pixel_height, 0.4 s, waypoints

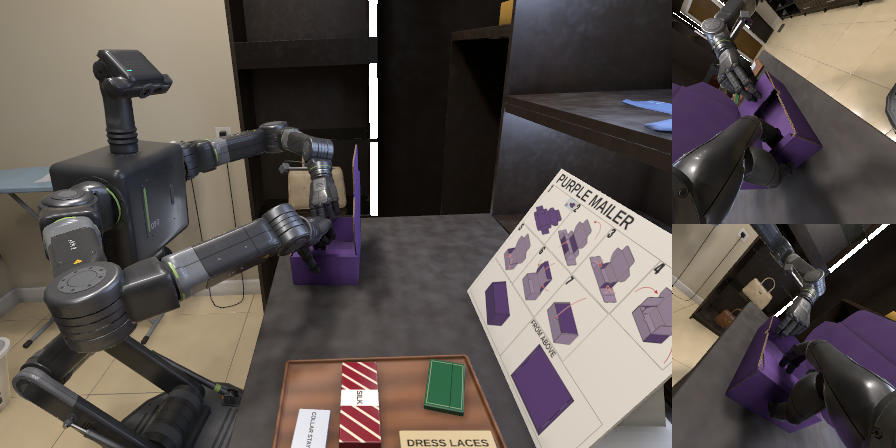R -59 424 832, 24 90 35, 8 -38 92, 52, tips 14 14 124, 23 82 125, 6 79 125, -10 41 62, -21 39 56. L -45 446 1032, 20 98 -5, 9 3 100, 4, tips 15 -37 124, 23 -56 124, 7 -56 124, -10 -43 56, -22 -42 51. Base. Camera 484, -2 39 92, 100 4 0

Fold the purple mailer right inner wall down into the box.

R316258055487500501480t502508500i500495500m500495499r500500500l500500500 L325229037500500500496t502483494i499506497m499509495r500500500l501500500 B500500500
